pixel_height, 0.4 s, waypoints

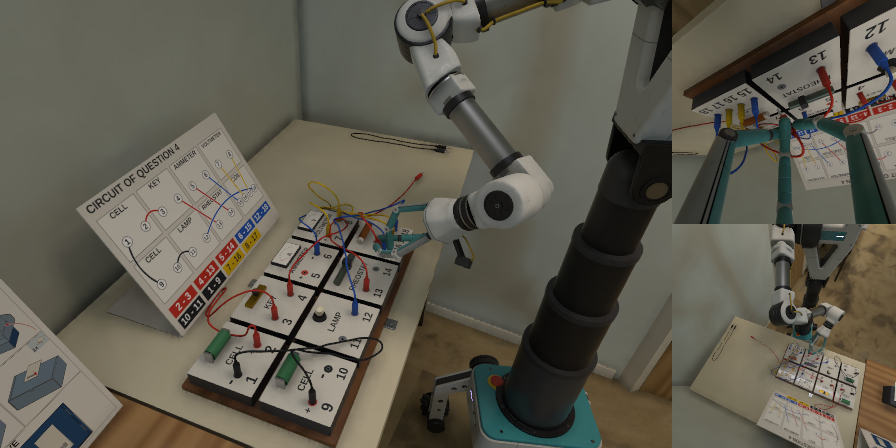R 95 592 737, -61 64 47, -79 -53 -31, 16, tips 0 3 195, 17 10 197, 19 -10 178. Base. Camera 711, 0 60 80, 100 0 0

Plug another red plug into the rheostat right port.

R380248093500499501485t500507497i484491494m499499500 B500500500
